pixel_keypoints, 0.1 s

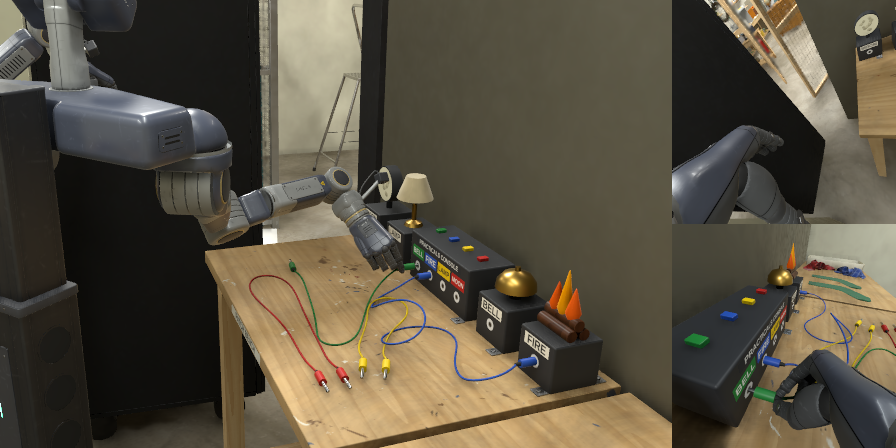R 141 98 1644, 47 76 44, 32 32 -89, 0, tips 15 40 124, 18 55 126, 7 44 70, -10 40 63, -21 40 56. L -548 -249 1685, -2 94 33, -51 27 -82, 96, tips 15 12 123, 21 -106 124, 4 -106 125, -13 -107 122, -28 -104 102. Base. Camera 676, 2 -94 -33

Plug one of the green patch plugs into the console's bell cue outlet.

R541502502563558502566563502t502515494i501485494m500500497r500500497l500500498 L262262500247346500285334500 B500500500
